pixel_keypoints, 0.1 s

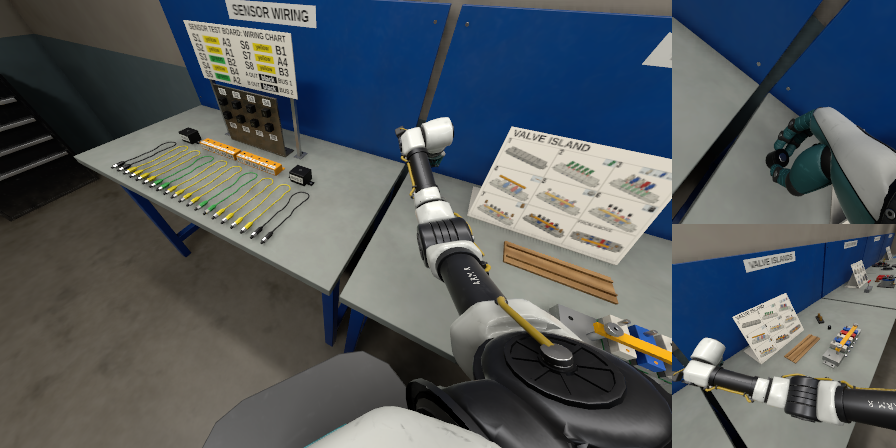R 302 -184 809, -1 66 75, 46 -66 59, 17, tips 15 31 124, 24 63 125, 6 63 125, -10 41 58, -21 40 53. Base. Head -23 46. Camera 571, 2 -67 -74

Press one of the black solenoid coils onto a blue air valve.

R594362433582416445582411436t501518494i499492497m501492496r499501499l500500500 B500500500
